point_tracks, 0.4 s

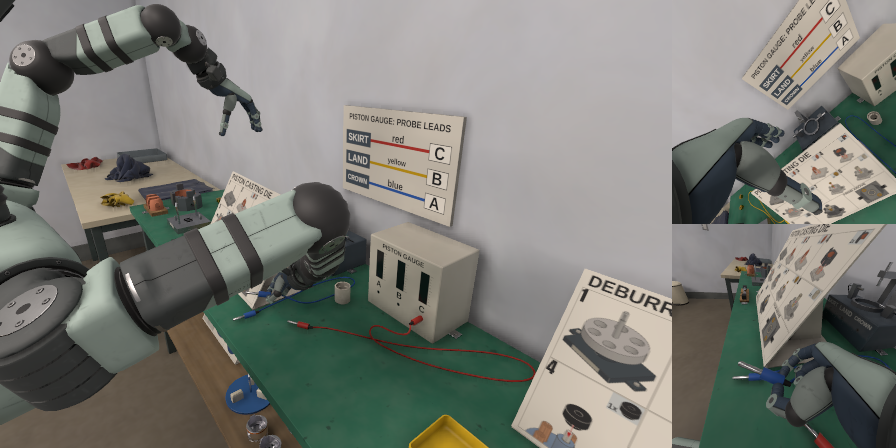R -163 177 879, -64 74 21, -2 -29 96, 3, tips 15 28 91, 17 48 92, 6 37 53, -9 37 47. L -223 -222 865, 0 93 37, -68 27 -68, 81, tips 13 10 103, 18 -89 104, 3 -89 105, -11 -90 102. Base. Camera 570, 0 -93 -38
0: (298.0, 260.9, 0.854)
1: (266.4, 299.3, 0.869)
2: (267.8, 294.8, 0.890)
3: (0.015, 0.028, 0.091)
4: (0.017, 0.048, 0.092)
5: (0.006, 0.037, 0.053)
6: (-0.009, 0.037, 0.047)
10: (235.3, 73.6, 0.820)
11: (221.3, 130.8, 0.831)
12: (257.8, 126.6, 0.900)
13: (0.013, 0.010, 0.103)
14: (0.018, -0.089, 0.104)
15: (0.003, -0.089, 0.105)
16: (-0.011, -0.090, 0.102)
base: (0.000, 0.000, 0.000)

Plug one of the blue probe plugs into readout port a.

0: (314.3, 258.9, 0.823)
1: (277.2, 288.1, 0.860)
2: (281.6, 285.5, 0.878)
3: (0.016, 0.037, 0.086)
4: (0.017, 0.039, 0.087)
5: (0.006, 0.038, 0.052)
10: (235.1, 73.5, 0.820)
11: (221.2, 130.7, 0.831)
12: (257.7, 126.5, 0.900)
